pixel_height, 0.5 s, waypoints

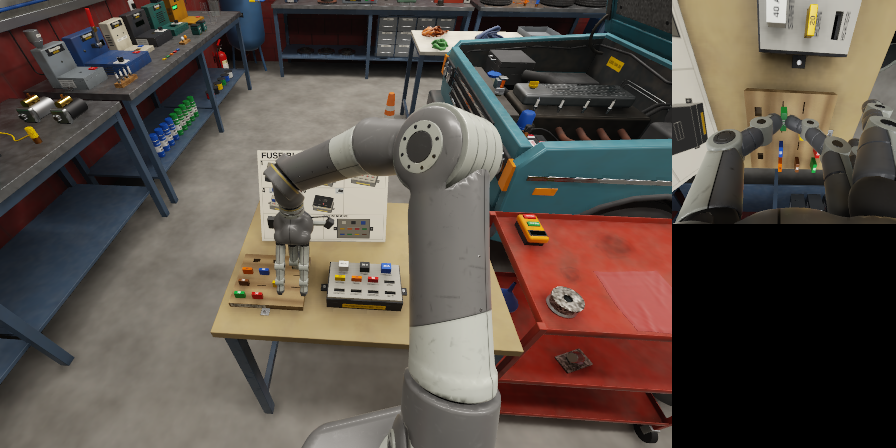R -107 687 567, 0 100 -1, -6 -1 -100, 2, tips 0 -14 175, 30 107 170, 0 11 177, -30 107 170. Camera 791, 0 70 72, 100 0 0

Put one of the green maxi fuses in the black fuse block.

R338258123499500500498t500521490i500492504m500468482r500492505
